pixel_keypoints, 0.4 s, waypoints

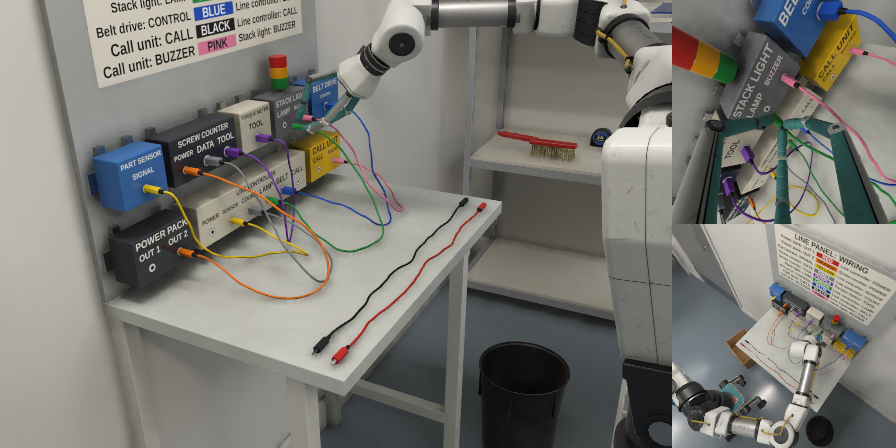R -59 -203 1390, -62 49 62, 61 79 -1, 13, tips 0 -24 200, 7 1 197, -7 1 197. Base. Camera 584, -4 -91 -41

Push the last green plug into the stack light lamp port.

R501299505462344505470360505i487499496m513499495 B500500500
